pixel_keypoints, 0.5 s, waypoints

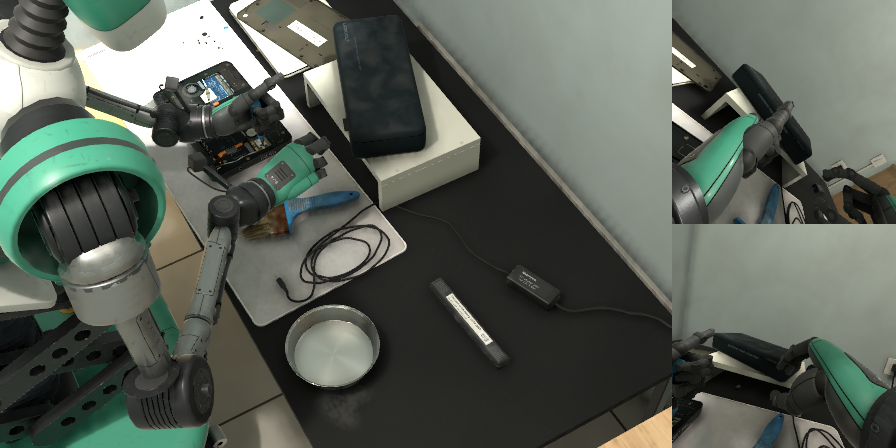R -50 -114 1684, 31 -16 94, 69 -64 -34, 32, tips 15 23 125, 24 70 125, 6 70 125, -10 40 66, -21 39 59. L -88 -178 1755, 81 41 -42, -58 68 -45, 0, tips 67 -94 80, 22 -42 60, 5 -41 60, -12 -35 47, -29 -43 56. Camera 1412, -6 -60 -79

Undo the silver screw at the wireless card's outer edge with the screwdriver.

R444409500460412500479385501t500500499i500500500l500500500 L405303506433364497442357495t498499500i500497496m500497495r500498499l500499499
